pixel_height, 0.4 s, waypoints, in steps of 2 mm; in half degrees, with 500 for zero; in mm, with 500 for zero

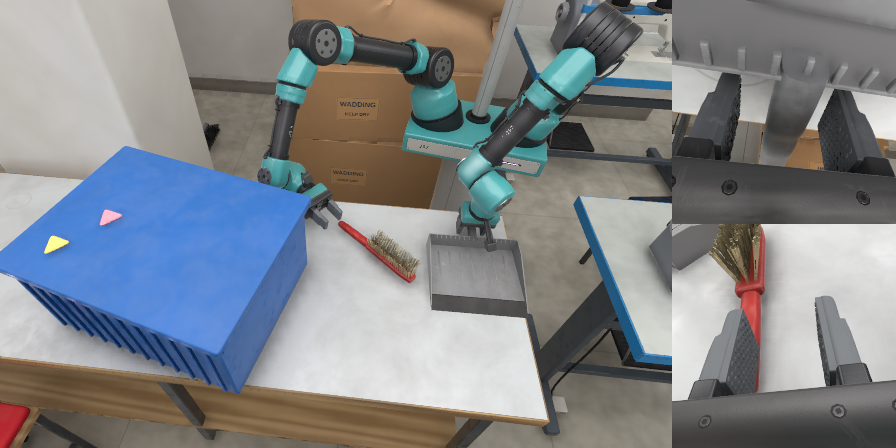R -3 837 768, 66 18 -73, -74 0 -67, 42. L 398 869 766, 2 96 26, -100 0 9, 56. Camera 1668, 1 75 67, 100 -1 0

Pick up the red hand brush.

R330217416496500495500 L469228396499500500500
